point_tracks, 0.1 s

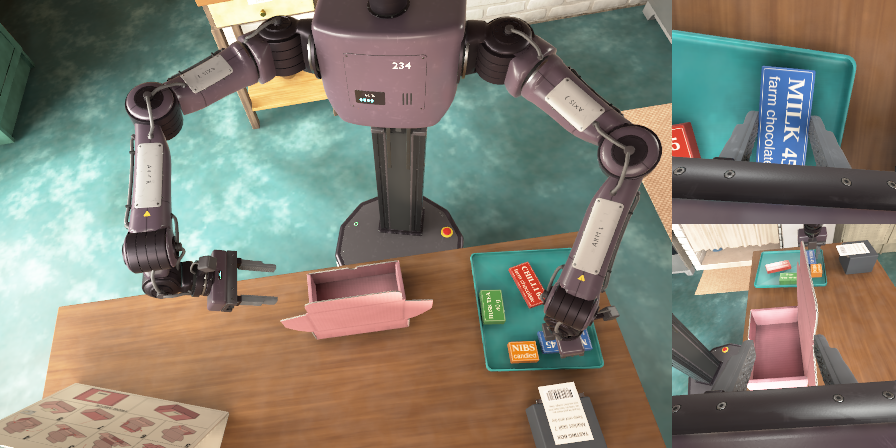R -134 121 990, 90 12 41, 10 87 -48, 59. L 531 268 1134, 38 43 82, 5 88 -48, 51. Base. Camera 1207, -12 -47 -88
0: (209.2, 278.6, 0.940)
1: (268.2, 265.1, 1.009)
2: (269.7, 301.6, 0.971)
10: (564.6, 325.4, 1.035)
11: (568.3, 353.9, 1.117)
12: (559.9, 323.7, 1.151)
base: (0.000, 0.000, 0.000)

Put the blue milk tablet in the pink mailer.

0: (209.1, 278.4, 0.940)
1: (268.2, 265.0, 1.009)
2: (269.7, 301.5, 0.971)
10: (568.0, 321.5, 1.011)
11: (571.3, 350.6, 1.093)
12: (563.0, 320.7, 1.126)
